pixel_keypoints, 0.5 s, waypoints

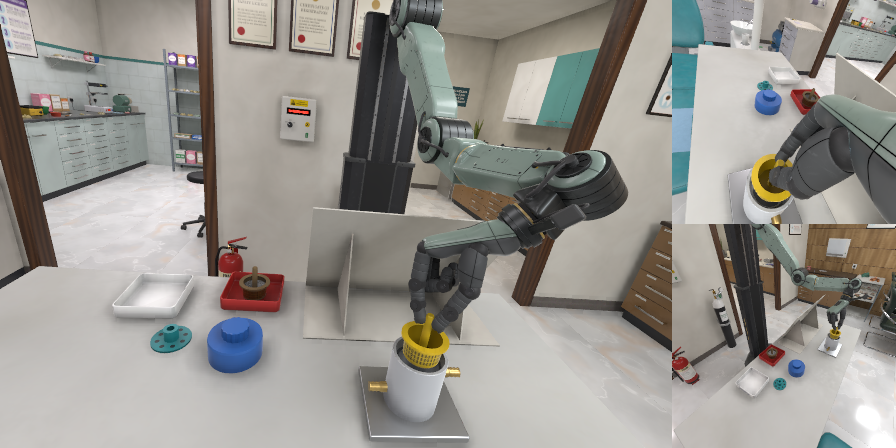R 137 133 458, -30 95 6, -81 -29 51, 0, tips 20 41 149, 22 67 150, 8 54 75, -13 52 67. Base. Camera 445, 10 -93 -35

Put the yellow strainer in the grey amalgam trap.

R610555534592670534580662533t504512496i501489496m500500500r500499501 B500500500
